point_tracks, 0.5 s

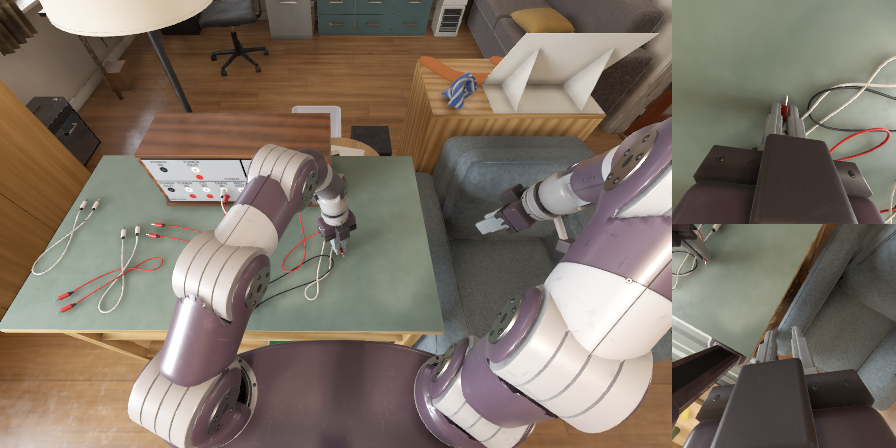R 338 -2 669, -24 28 93, 77 -53 36, 24. L 11 68 877, 10 70 71, -89 38 -26, 11. Base. Head 0 55. Camera 783, 0 -56 -83
0: (533.7, 203.8, 0.557)
1: (481.5, 227.3, 0.661)
2: (493.1, 216.9, 0.676)
10: (334.8, 217.0, 0.792)
11: (334.0, 248.7, 0.873)
12: (343.4, 244.4, 0.881)
base: (0.000, 0.000, 0.000)
head: (-0.001, 0.961)

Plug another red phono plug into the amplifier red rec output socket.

0: (533.7, 203.8, 0.557)
1: (481.5, 227.4, 0.661)
2: (493.1, 217.0, 0.676)
10: (337.5, 217.5, 0.742)
11: (340.3, 249.7, 0.825)
12: (345.9, 245.4, 0.833)
